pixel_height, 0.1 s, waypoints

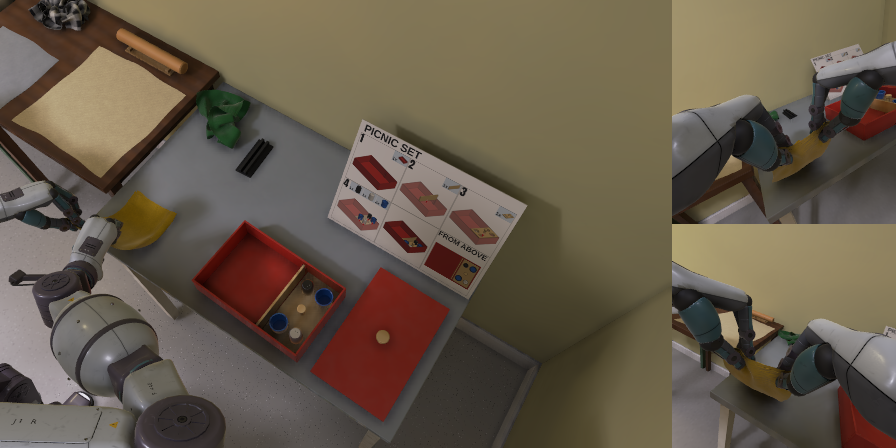R -511 1120 518, -17 89 41, 38 -32 87, 0, tips 22 48 154, 30 64 155, 6 60 153. L -588 1119 561, 44 90 -1, -64 31 -70, 0, tips 22 -47 154, 32 -63 155, 5 -59 154. Base. Camera 1287, 1 90 45, 100 -1 0

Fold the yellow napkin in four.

R091228237474507523501t504532486i498477489m501493496 L059210238469492515500t503466485i496523490m501508495 B500500500
